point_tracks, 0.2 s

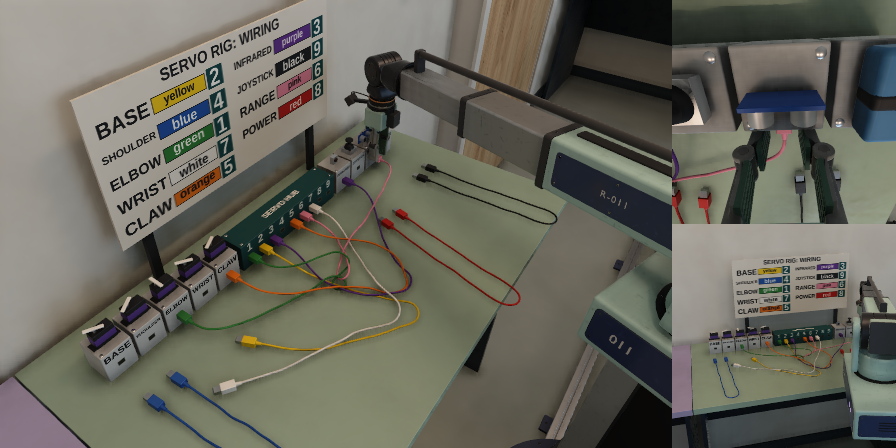R 109 -187 1382, -1 76 66, 59 -53 61, 28. Base. Camera 1608, 1 -76 -65
0: (380.1, 109.4, 1.304)
1: (372.1, 155.0, 1.368)
2: (382.0, 146.8, 1.397)
base: (0.000, 0.000, 0.000)

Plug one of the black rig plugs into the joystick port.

0: (393.5, 104.4, 1.278)
1: (384.9, 151.1, 1.342)
2: (394.5, 142.7, 1.372)
